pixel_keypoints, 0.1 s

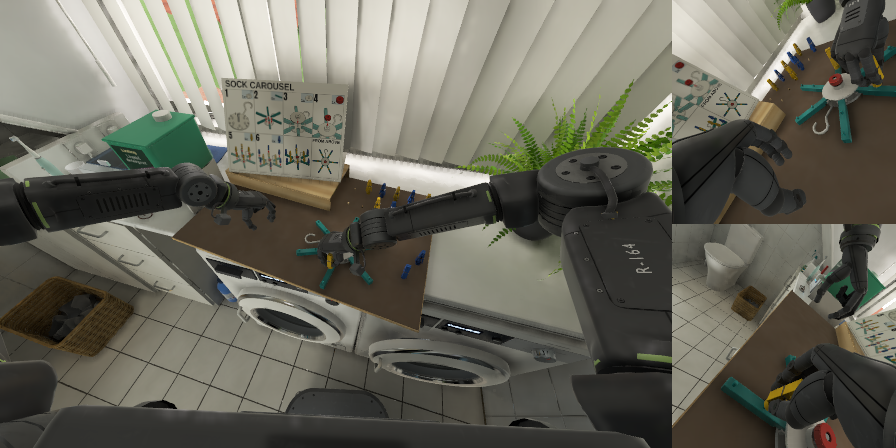R -16 102 599, -5 66 75, -90 -36 26, 6, tips 13 29 104, 20 47 105, 5 48 105, -9 36 47, -18 35 42. L -201 -5 610, 0 65 76, -73 52 -44, 36, tips 12 -15 104, 20 -63 105, 6 -64 105, -8 -34 55, -18 -33 50. Base. Head 2 49. Camera 584, 0 -65 -76

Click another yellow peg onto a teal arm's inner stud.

R494516511496559512490556508t503521491i498488495m500491496r500500499l500500500 L413445500418503503433489497t500500500m500500500r500500500l500500499 B500500500
